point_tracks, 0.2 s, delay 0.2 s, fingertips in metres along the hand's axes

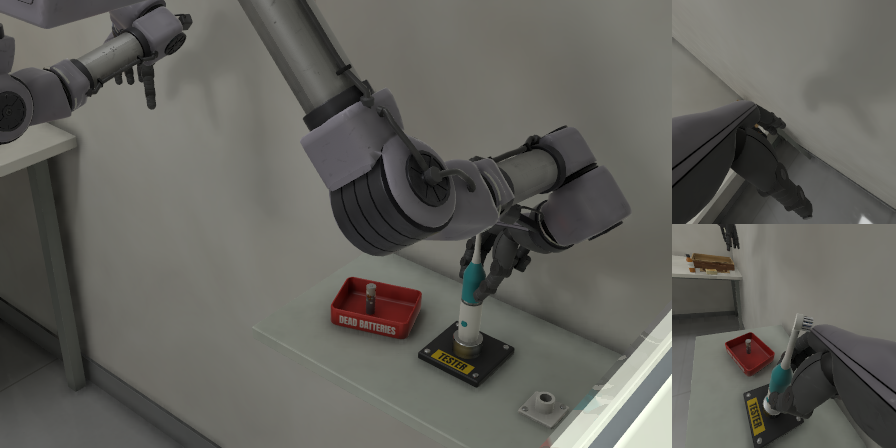R 189 78 1212, -42 81 42, -13 -51 85, 33, tips 15 23 124, 23 71 126, 5 71 126, -11 40 66, -27 37 59. L -343 -239 1600, 1 83 55, 40 50 -77, 96, tips 15 12 123, 26 -105 124, 5 -106 125, -16 -106 122, -40 -102 103. Base. Camera 818, 1 -86 -52
0: (519.8, 208.3, 1.161)
1: (480.2, 292.1, 1.189)
2: (470.0, 269.7, 1.235)
3 thumb: (0.015, 0.023, 0.124)
4 index: (0.023, 0.071, 0.126)
5 middle: (0.005, 0.071, 0.126)
6 ring: (-0.011, 0.040, 0.066)
7 little: (-0.027, 0.037, 0.059)
10: (133.5, 24.0, 1.534)
11: (150.2, 101.5, 1.556)
12: (134.8, 76.0, 1.644)
13 thumb: (0.015, 0.012, 0.123)
14 index: (0.026, -0.105, 0.124)
15 middle: (0.005, -0.106, 0.125)
16 ring: (-0.016, -0.106, 0.122)
17 little: (-0.040, -0.102, 0.103)
base: (0.000, 0.000, 0.000)

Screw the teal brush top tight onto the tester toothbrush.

0: (513.6, 200.1, 1.176)
1: (485.8, 288.8, 1.192)
2: (462.7, 268.7, 1.232)
3 thumb: (0.015, 0.022, 0.124)
7 little: (-0.027, 0.038, 0.059)
10: (133.3, 23.9, 1.534)
11: (150.0, 101.4, 1.556)
12: (134.6, 76.0, 1.645)
